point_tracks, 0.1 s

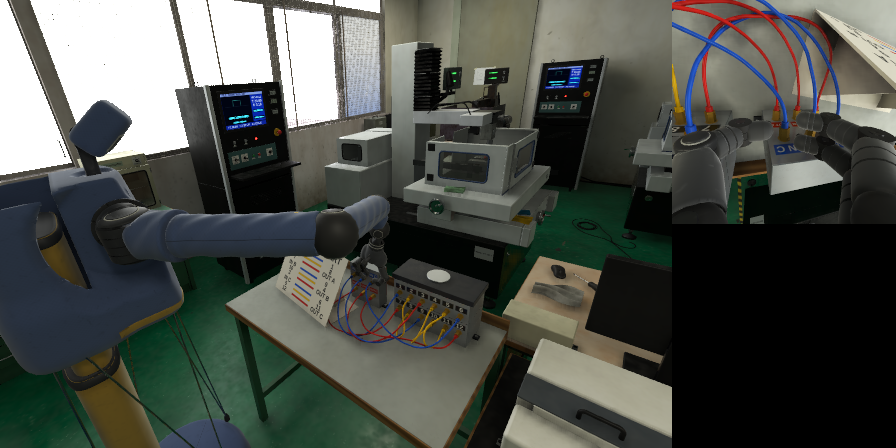R 141 232 1357, -8 81 58, -76 -43 50, 25, tips 0 -24 159, 15 23 160, -15 23 160. Base. Camera 1787, -7 -91 -40
0: (372.7, 256.8, 1.288)
1: (372.9, 281.1, 1.346)
2: (364.2, 275.6, 1.369)
3: (0.000, -0.024, 0.159)
4: (0.015, 0.023, 0.160)
5: (-0.015, 0.023, 0.160)
base: (0.000, 0.000, 0.000)

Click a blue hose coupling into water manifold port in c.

0: (375.8, 247.8, 1.255)
1: (376.3, 273.9, 1.308)
2: (367.3, 268.6, 1.332)
